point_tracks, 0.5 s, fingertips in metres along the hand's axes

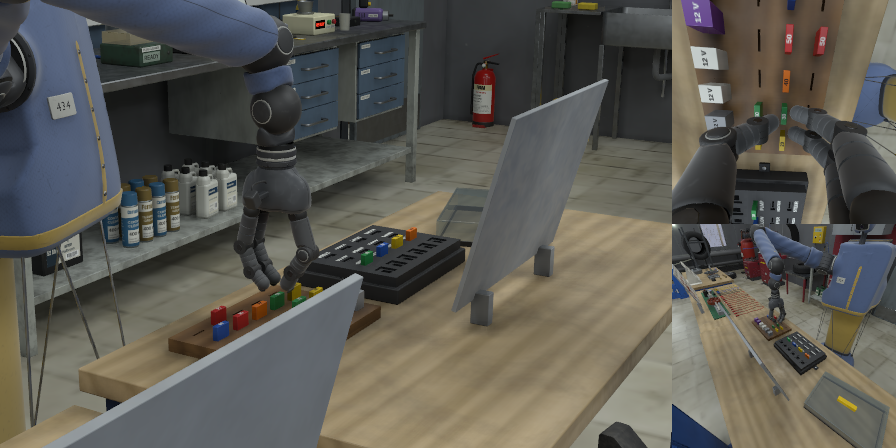R -90 81 1734, 0 96 28, -87 -14 48, 12, tips 0 -18 177, 15 17 178, -15 16 178. Base. Camera 624, 1 -96 -27
0: (276.0, 200.6, 1.700)
1: (285.6, 277.1, 1.726)
2: (268.1, 273.7, 1.742)
3 thumb: (0.000, -0.018, 0.177)
4 index: (0.015, 0.017, 0.178)
5 middle: (-0.015, 0.016, 0.178)
base: (0.000, 0.000, 0.000)

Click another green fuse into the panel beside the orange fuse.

0: (275.7, 213.6, 1.705)
1: (284.9, 289.9, 1.731)
2: (267.4, 286.3, 1.746)
5 middle: (-0.015, 0.017, 0.178)
base: (0.000, 0.000, -0.001)
